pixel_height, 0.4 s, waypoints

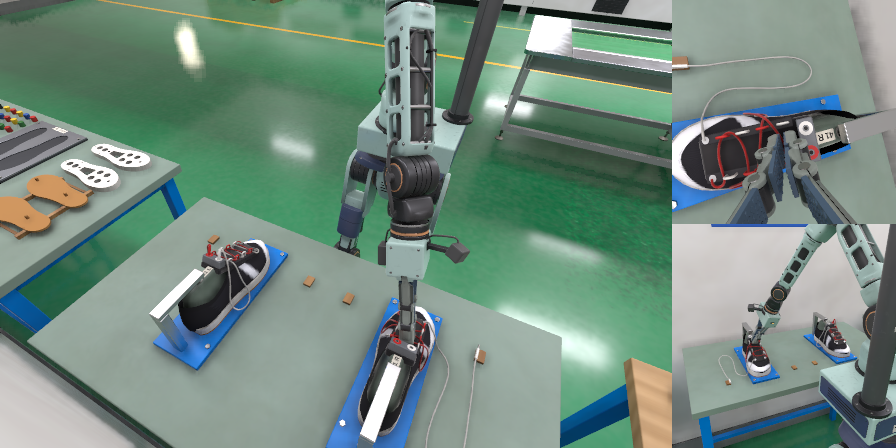R 138 558 287, 5 87 -50, -37 -45 -82, 4. Base. Camera 698, 1 71 71, 100 -2 0

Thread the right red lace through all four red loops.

R402330138502508504510
